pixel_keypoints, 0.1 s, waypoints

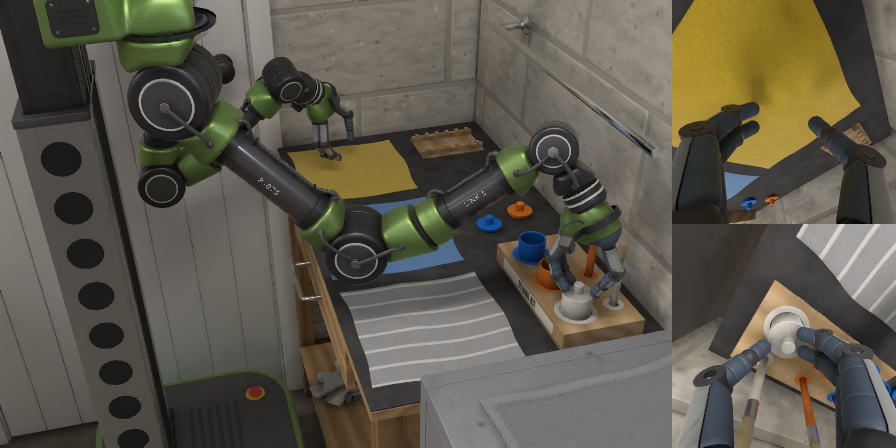R 391 96 1247, 5 85 53, -79 -29 54, 28, tips 0 -23 145, 12 22 146, -12 22 146. L 13 -181 1802, 38 74 55, 55 -66 51, 54, tips 0 36 146, 12 -35 146, -12 -35 146. Base. Camera 1649, -5 -85 -53

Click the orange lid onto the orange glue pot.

R753477494760583493727567495t500500500i500500500m500500500 L485316500513367500496396500t500500499i500500500m500500500 B500500500
